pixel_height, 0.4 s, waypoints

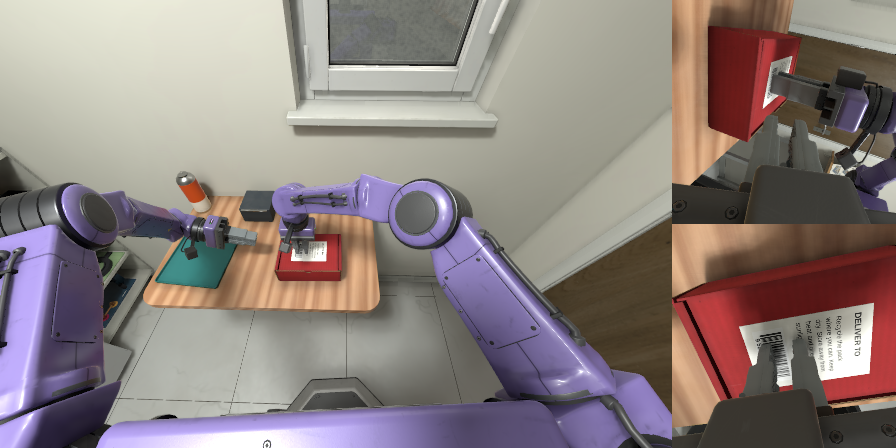R -107 597 399, 0 100 0, 100 0 -1, 17. L -248 546 399, 95 31 0, 31 -95 0, 13. Base. Camera 676, 0 77 64, 100 0 0

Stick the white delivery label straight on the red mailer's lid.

R300244100500500500501 L251238128500500500500 B500500500
